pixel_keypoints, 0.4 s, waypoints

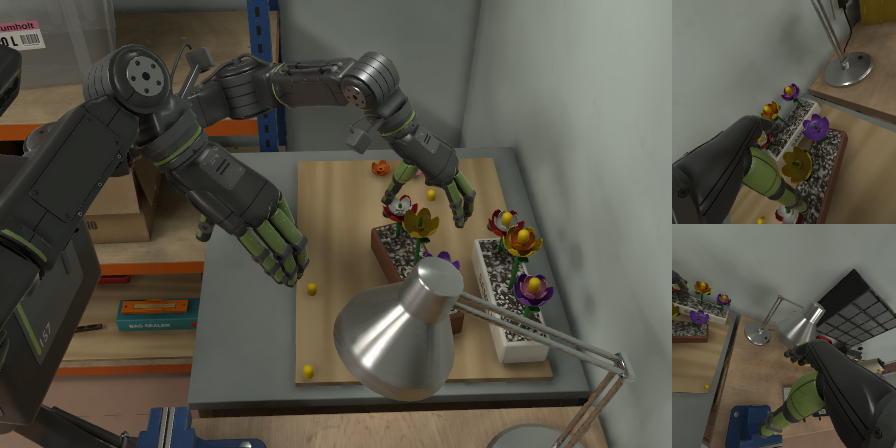R -94 25 833, 1 71 70, 93 26 -27, 96, tips 15 -12 123, 21 106 124, 4 106 125, -13 107 122, -28 104 102. L 136 -24 1161, -2 71 71, -94 -26 23, 96, tips 15 12 123, 23 -105 124, 6 -107 125, -10 -40 66, -21 -39 60. Base. Camera 998, 0 -71 -70

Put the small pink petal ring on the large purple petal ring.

L594369529552447525620470529t500493501i500506501m500506500l500500500 B500500500
